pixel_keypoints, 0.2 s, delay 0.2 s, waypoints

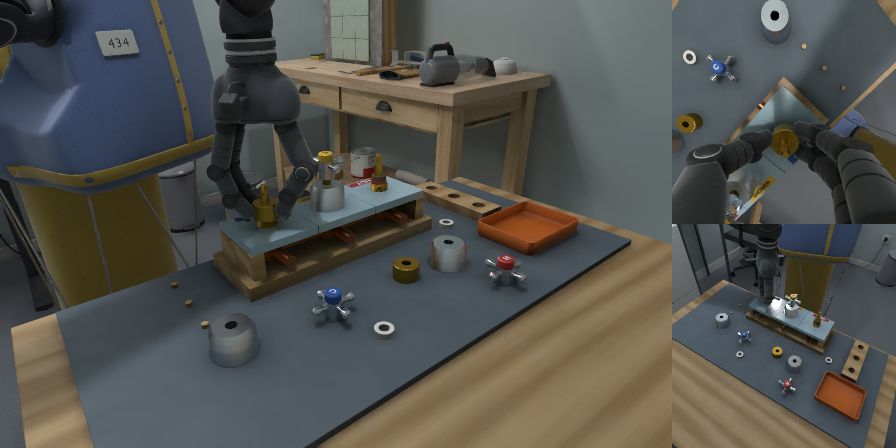R -94 -29 612, 3 90 43, -97 -9 24, 24, tips 0 -25 176, 15 21 178, -15 22 178. Camera 1165, -3 -90 -43

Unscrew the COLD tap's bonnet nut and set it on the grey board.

R421329504442459523420467484t500523490i500483493m500480492
